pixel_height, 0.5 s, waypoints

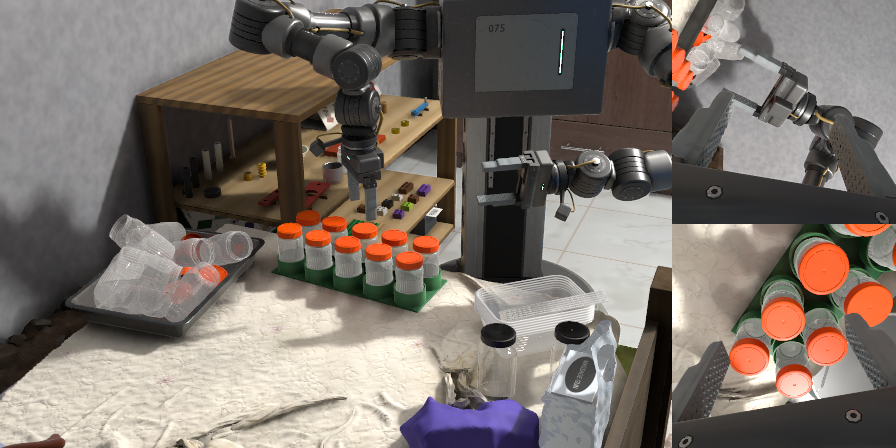R 20 710 1546, 1 100 2, -30 -2 95, 90. L 261 655 1494, -99 0 -11, 3 -95 -30, 76. Base. Camera 923, -2 44 90, 100 5 0

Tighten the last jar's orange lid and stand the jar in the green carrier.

done
